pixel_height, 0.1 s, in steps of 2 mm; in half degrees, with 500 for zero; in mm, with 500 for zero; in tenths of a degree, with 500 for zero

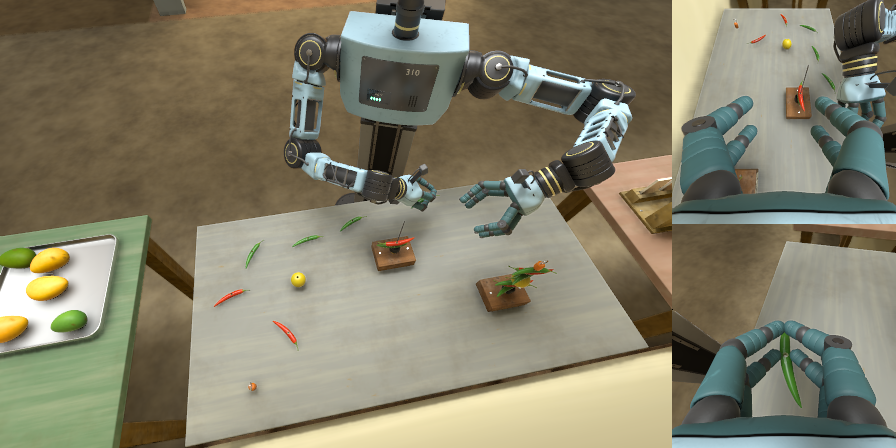R 271 745 554, 76 57 31, 38 -1 -93, 0, tips 19 -6 130, 19 7 130, -19 14 131, -19 -11 131. L 316 593 379, -76 64 -13, -16 0 99, 64, tips 19 40 131, 19 -40 131, -19 -40 131, -19 40 131. Base. Camera 1719, 0 86 52, 100 0 0

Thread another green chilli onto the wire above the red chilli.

R425190513500511500501t500502499i500496498m500494498r500506498 L475215563500500500499i500500500m500500500r500500500
